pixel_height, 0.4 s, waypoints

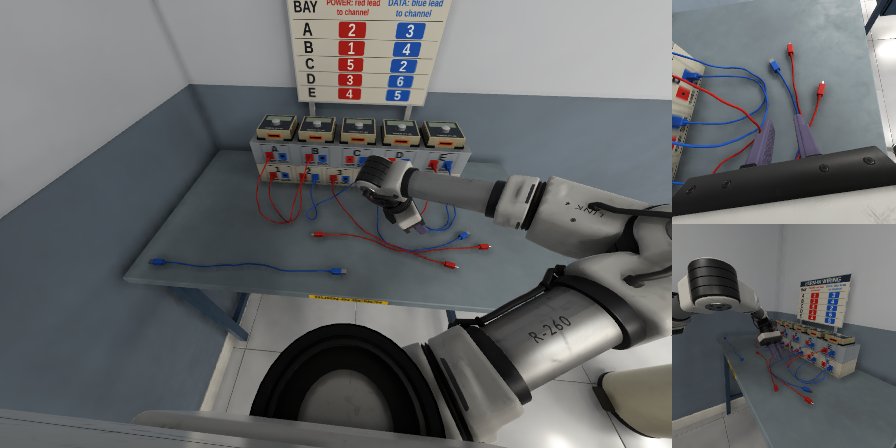R 220 450 377, 63 77 9, 14 0 -99, 28. Base. Head 5 50. Camera 544, 0 76 64, 100 0 0

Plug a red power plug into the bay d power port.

R449253051500546499500
